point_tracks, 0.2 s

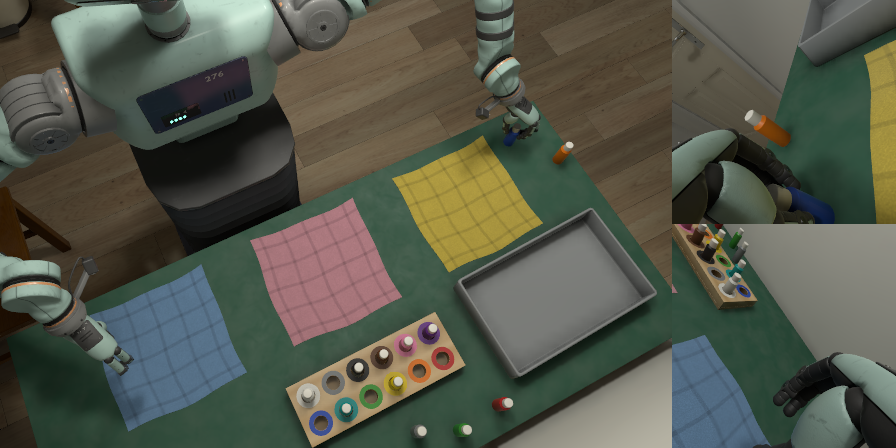R -379 217 962, -2 36 93, 67 70 -26, 36, tips 13 15 104, 18 64 105, 3 64 105. L 411 -210 1271, -1 36 93, -95 -30 10, 18, tips 13 -22 105, 18 -52 106, 4 -53 105. Base. Camera 1152, 1 -36 -93
0: (89.2, 336.0, 0.850)
1: (107.5, 335.9, 0.969)
2: (125.7, 360.5, 0.955)
3: (0.013, 0.015, 0.104)
4: (0.018, 0.064, 0.105)
5: (0.003, 0.064, 0.105)
10: (532.2, 102.0, 1.159)
11: (505.9, 129.2, 1.273)
12: (522.2, 133.9, 1.269)
13: (0.013, -0.022, 0.105)
14: (0.018, -0.052, 0.106)
15: (0.004, -0.053, 0.105)
base: (0.000, 0.000, 0.000)

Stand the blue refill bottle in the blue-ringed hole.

0: (89.3, 336.2, 0.850)
1: (107.5, 335.9, 0.970)
2: (125.9, 360.6, 0.955)
3: (0.013, 0.014, 0.105)
10: (532.2, 102.0, 1.159)
11: (509.1, 130.1, 1.272)
12: (519.1, 133.0, 1.270)
13: (0.014, -0.031, 0.103)
14: (0.018, -0.045, 0.104)
15: (0.004, -0.050, 0.104)
